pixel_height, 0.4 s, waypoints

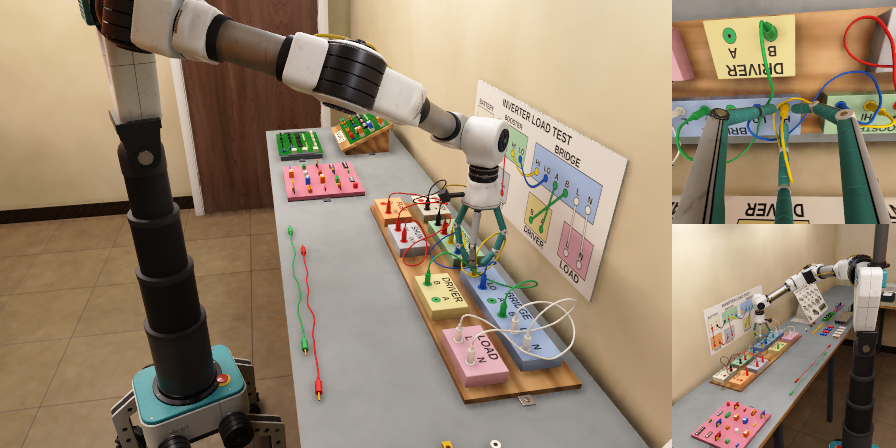R 304 628 981, 2 100 -3, 40 2 92, 27, tips 0 -20 200, 17 10 199, -17 10 199. Base. Camera 703, -1 47 88, 100 2 0

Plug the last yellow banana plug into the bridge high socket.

R475256089498462498500t500500499i500500500m500500500 B500500500
